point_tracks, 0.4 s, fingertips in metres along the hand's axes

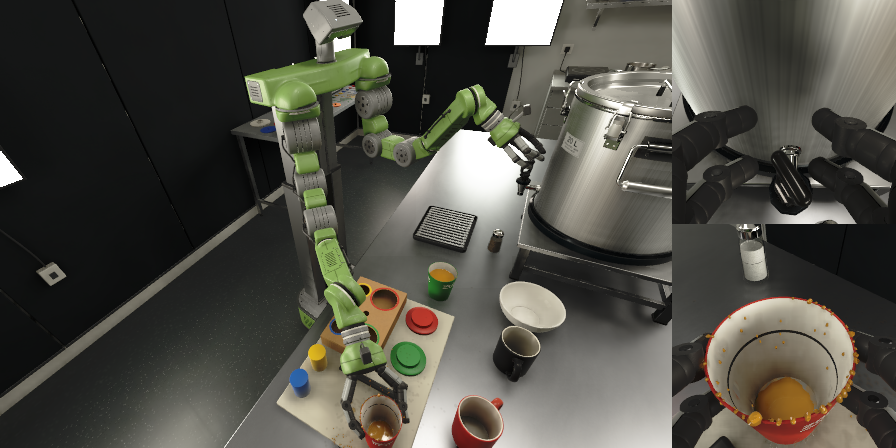R 85 386 594, 26 89 -38, -96 22 -15, 71, tips 18 -46 147, 18 42 147, -18 40 147, -18 -42 147. L 587 -196 896, 75 67 -2, -51 55 -66, 33, tips 18 25 146, 18 -25 147, -18 -25 147, -18 25 147. Base. Camera 751, -8 -79 -60
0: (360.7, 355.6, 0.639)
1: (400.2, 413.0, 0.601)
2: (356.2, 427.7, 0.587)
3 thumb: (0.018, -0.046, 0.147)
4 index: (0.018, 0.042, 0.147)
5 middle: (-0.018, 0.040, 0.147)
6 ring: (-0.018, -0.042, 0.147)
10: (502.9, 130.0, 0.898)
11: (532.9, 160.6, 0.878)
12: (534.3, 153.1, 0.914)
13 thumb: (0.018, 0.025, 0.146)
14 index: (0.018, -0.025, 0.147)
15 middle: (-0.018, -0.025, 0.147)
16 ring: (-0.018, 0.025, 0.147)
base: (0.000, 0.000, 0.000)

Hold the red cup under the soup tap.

0: (361.2, 348.9, 0.630)
1: (397.6, 407.7, 0.591)
2: (361.6, 420.0, 0.579)
3 thumb: (0.018, -0.037, 0.146)
4 index: (0.018, 0.026, 0.145)
5 middle: (-0.018, 0.026, 0.145)
6 ring: (-0.018, -0.026, 0.144)
10: (502.8, 129.9, 0.898)
11: (532.8, 160.5, 0.878)
12: (534.2, 153.1, 0.914)
14 index: (0.018, -0.025, 0.146)
15 middle: (-0.018, -0.025, 0.146)
16 ring: (-0.018, 0.024, 0.146)
